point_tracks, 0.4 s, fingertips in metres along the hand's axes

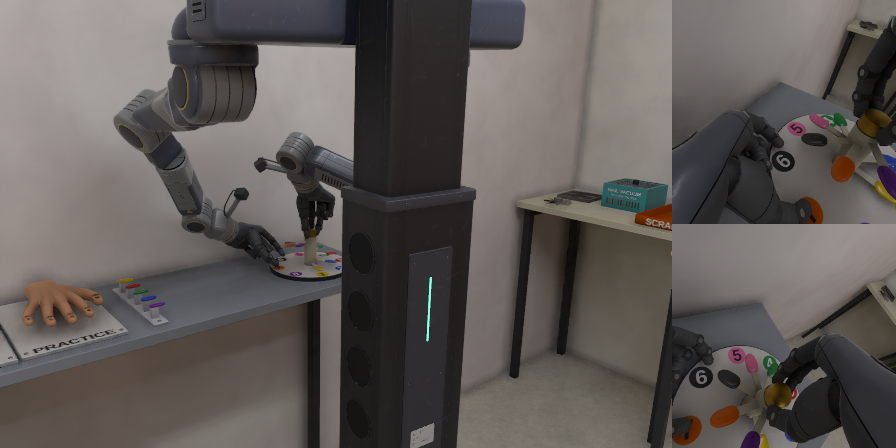R -62 17 1479, -1 97 26, 37 -23 90, 20, tips 15 28 124, 24 63 125, 6 63 125, -10 43 56, -22 42 51. L -145 83 1510, 70 70 10, -13 27 -96, 43, tips 18 -8 123, 15 -88 124, 6 -43 74, -10 -40 66, -21 -39 60. Base. Camera 1213, 1 -97 -26
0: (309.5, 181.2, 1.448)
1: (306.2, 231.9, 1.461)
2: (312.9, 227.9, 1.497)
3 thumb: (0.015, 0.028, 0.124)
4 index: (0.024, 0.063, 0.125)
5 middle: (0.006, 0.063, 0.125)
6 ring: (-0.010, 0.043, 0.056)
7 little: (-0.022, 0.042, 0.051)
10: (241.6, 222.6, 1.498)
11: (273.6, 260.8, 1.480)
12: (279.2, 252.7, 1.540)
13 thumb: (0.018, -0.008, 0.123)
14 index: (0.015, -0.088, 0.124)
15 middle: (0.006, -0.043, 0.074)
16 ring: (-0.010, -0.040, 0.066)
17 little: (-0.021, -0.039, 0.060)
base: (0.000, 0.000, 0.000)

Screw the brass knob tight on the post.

0: (309.3, 180.9, 1.449)
1: (305.9, 231.7, 1.461)
2: (312.9, 227.5, 1.498)
3 thumb: (0.015, 0.027, 0.124)
4 index: (0.024, 0.065, 0.125)
5 middle: (0.006, 0.065, 0.125)
10: (242.1, 226.2, 1.499)
11: (273.4, 264.9, 1.478)
12: (279.2, 256.7, 1.542)
13 thumb: (0.012, -0.007, 0.123)
14 index: (0.010, -0.093, 0.124)
16 ring: (-0.010, -0.041, 0.066)
